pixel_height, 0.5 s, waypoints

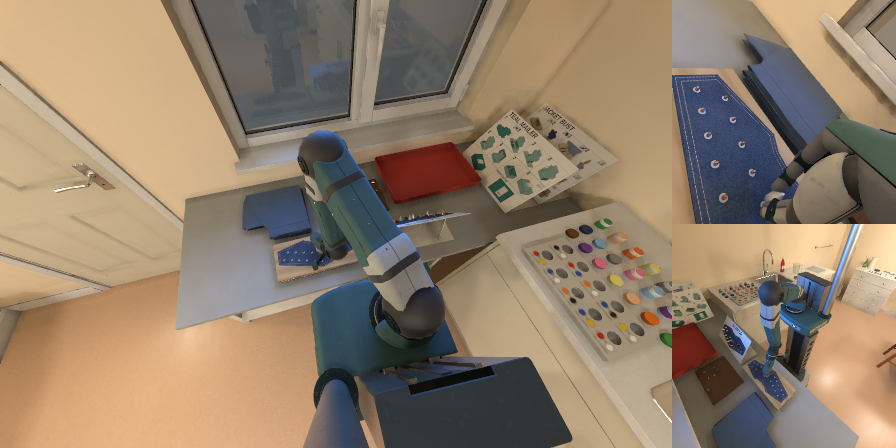R -72 879 388, 0 100 0, -55 0 84, 2, tips 15 34 125, 16 58 126, 6 44 68. Base. Camera 933, 0 86 51, 100 0 0

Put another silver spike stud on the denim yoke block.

R318250043500500500498t501507498i501494499m500500500 B500500500
